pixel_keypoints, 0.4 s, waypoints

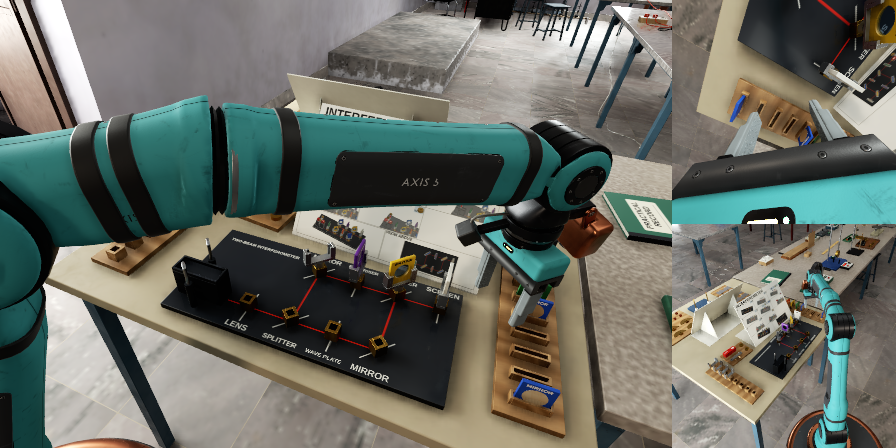R 244 110 587, -3 79 61, -36 -58 73, 68. Base. Camera 580, 3 -79 -61

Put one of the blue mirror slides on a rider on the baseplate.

R734588415734702447667657405 B500499500
